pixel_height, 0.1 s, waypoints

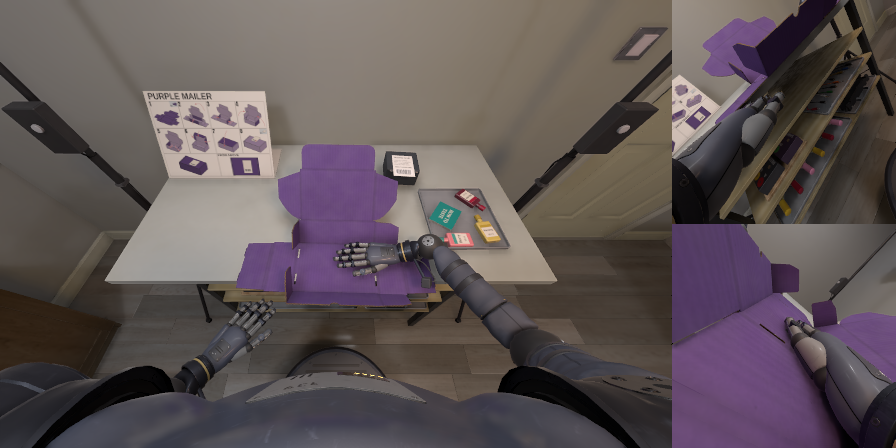R 85 680 302, -46 89 -1, -89 -46 -1, 30, tips 53 104 74, 28 144 97, 5 154 102, -17 145 97, -39 123 85. L -229 702 105, 20 93 30, -53 36 -77, 30, tips 55 -104 74, 27 -144 97, 4 -153 102, -18 -145 98, -40 -123 85. Base. Head 0 54. Camera 920, 0 81 58, 100 0 0

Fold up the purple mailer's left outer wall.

R361272227500501496497t506497502i499494507m499497504r499498502l500500500 L259326216501498498499t500500499i500500500m500500501r500500500 B500500500 E499500
